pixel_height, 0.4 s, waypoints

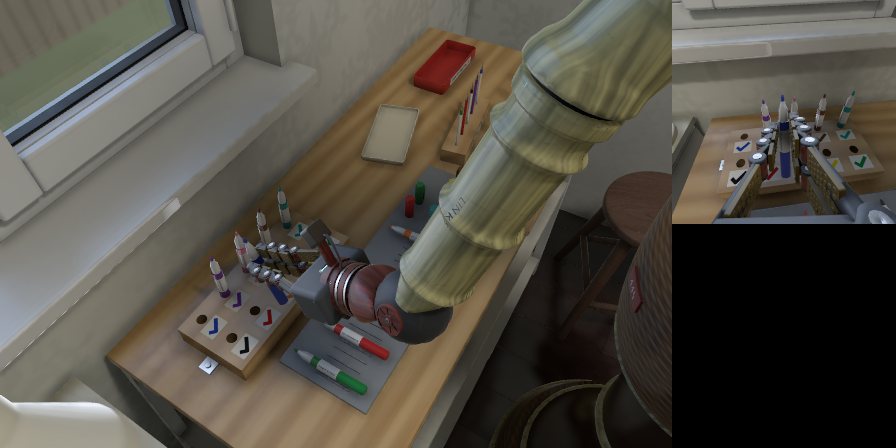R -138 618 462, -69 46 56, 63 -1 78, 14. Camera 755, -4 76 65, 100 6 0

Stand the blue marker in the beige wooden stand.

R192285138529482541486
